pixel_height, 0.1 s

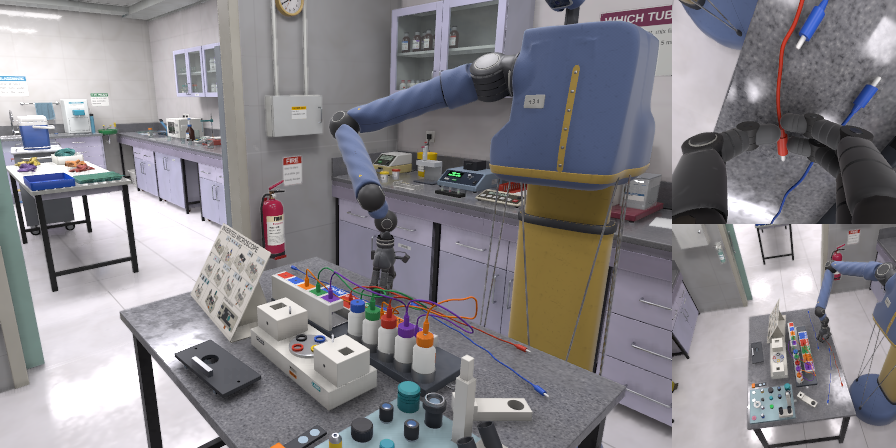R 165 674 1496, 0 100 0, -46 0 -89, 3, tips 0 -16 158, 15 5 160, -15 14 161. Base. Camera 690, 0 27 96, 100 1 0

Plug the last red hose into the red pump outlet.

R383291025500500500497t500503499i500498499m500496498
